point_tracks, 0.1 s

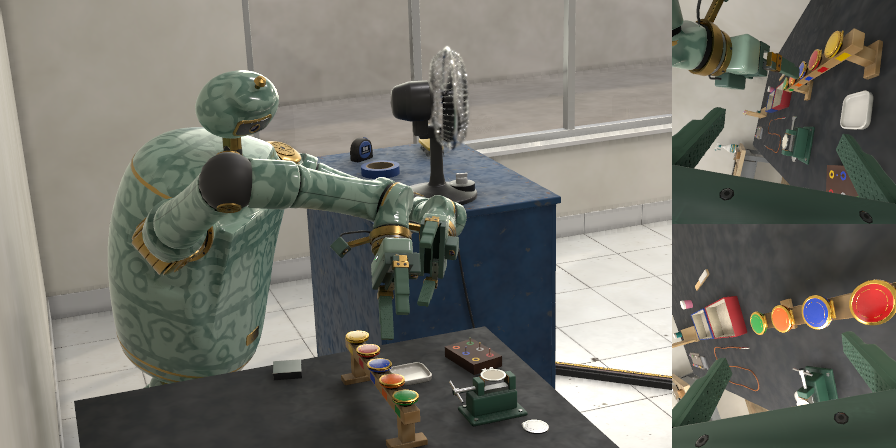R 94 154 1699, 2 90 -43, -15 42 89, 109. L 159 85 1896, -24 47 -85, 1 88 48, 110. Camera 832, -6 -95 -31
0: (390.0, 250.3, 1.750)
1: (402.1, 304.7, 1.641)
2: (385.6, 332.5, 1.756)
10: (434.7, 238.7, 1.999)
11: (422.9, 301.6, 1.927)
12: (425.3, 239.2, 1.865)

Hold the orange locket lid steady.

0: (390.6, 264.5, 1.745)
1: (400.5, 323.2, 1.650)
2: (388.2, 343.7, 1.736)
10: (434.9, 238.7, 1.999)
11: (423.5, 292.4, 1.919)
12: (425.3, 249.3, 1.875)
